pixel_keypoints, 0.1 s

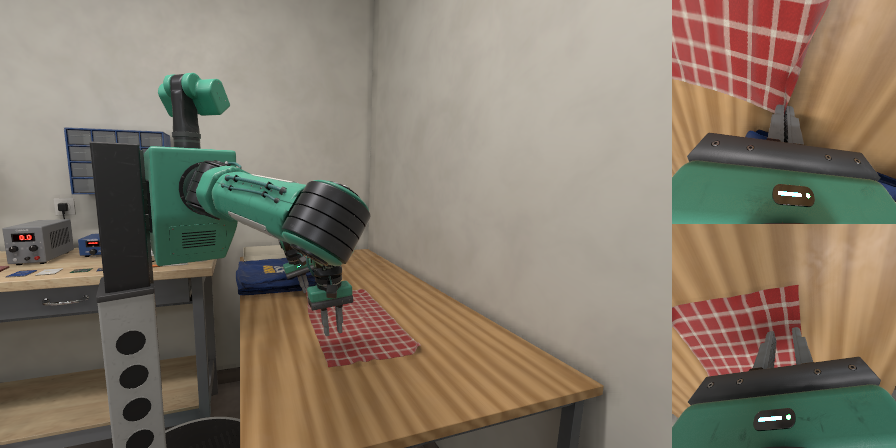R -8 280 840, 8 98 18, -96 12 -26, 25. L -119 257 1244, 26 94 23, -92 31 -22, 3. Base. Camera 477, 1 -99 -15

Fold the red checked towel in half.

R499586519507648516491651516 L460554500465598499473593501 B500500500
